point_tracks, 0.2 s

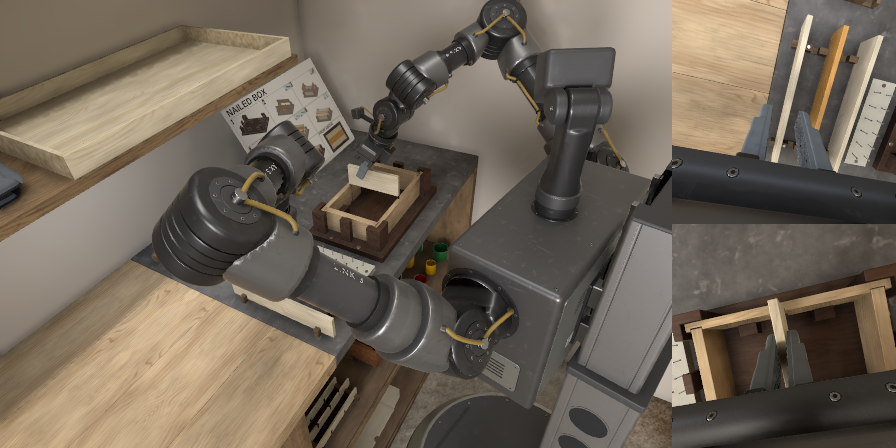R 70 -134 1231, -29 58 76, 52 -57 64, 8. L -133 74 922, -14 68 72, 52 -56 64, 26. Base. Camera 1589, -9 -78 -62
0: (378.7, 137.8, 1.140)
1: (359.3, 174.0, 1.222)
2: (364.7, 168.6, 1.240)
10: (268.4, 218.5, 0.836)
11: (273.2, 254.1, 0.936)
12: (258.7, 268.6, 0.907)
base: (0.000, 0.000, 0.000)

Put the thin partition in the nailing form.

0: (378.6, 139.5, 1.144)
1: (360.1, 174.8, 1.228)
2: (364.0, 171.0, 1.241)
10: (268.4, 218.5, 0.836)
11: (273.2, 254.1, 0.937)
12: (258.7, 268.6, 0.907)
